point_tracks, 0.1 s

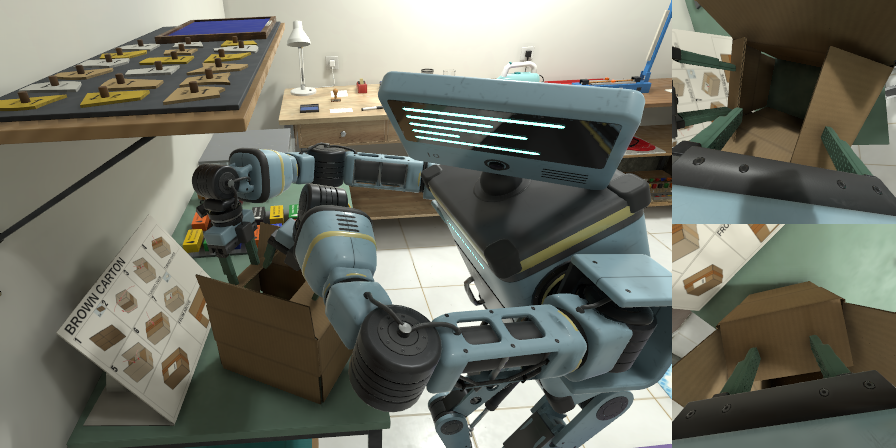R -202 99 956, 17 88 44, 42 -47 78, 70. L -89 109 886, -32 68 67, 84 53 -13, 110. Base. Camera 802, -4 -86 -51
0: (227.5, 219.9, 0.904)
1: (230.6, 279.9, 0.921)
2: (254.4, 257.3, 0.991)
10: (307.6, 238.0, 0.806)
11: (318.0, 294.1, 0.877)
12: (265.1, 259.4, 0.894)
base: (0.000, 0.000, 0.000)

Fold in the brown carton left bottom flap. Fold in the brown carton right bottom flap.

0: (227.9, 228.1, 0.915)
1: (234.1, 287.6, 0.929)
2: (257.2, 264.7, 0.999)
10: (289.3, 242.1, 0.830)
11: (309.5, 297.9, 0.891)
12: (256.1, 270.1, 0.920)
